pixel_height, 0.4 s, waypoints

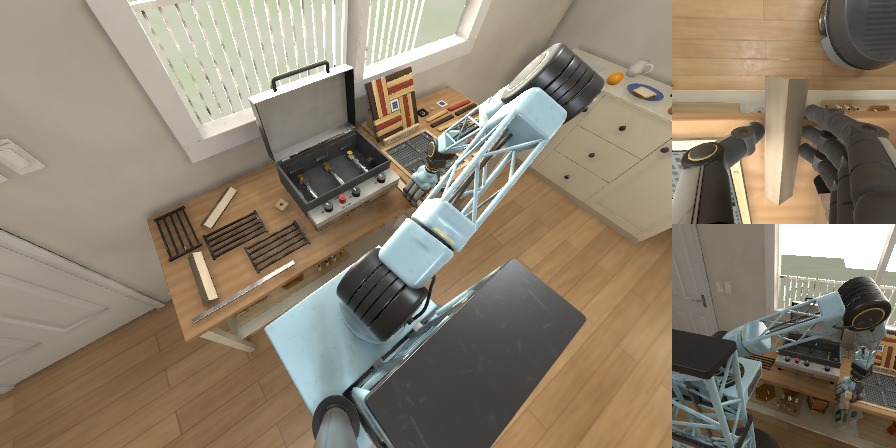R 382 922 731, -5 100 -1, -85 -5 -52, 51, tips 0 -39 176, 30 36 178, 0 35 178, -30 33 178. Base. Camera 955, 0 85 53, 100 0 0

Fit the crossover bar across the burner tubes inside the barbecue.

R420189081500500500515t500493500i500507500m500508500r500510500 B500500500
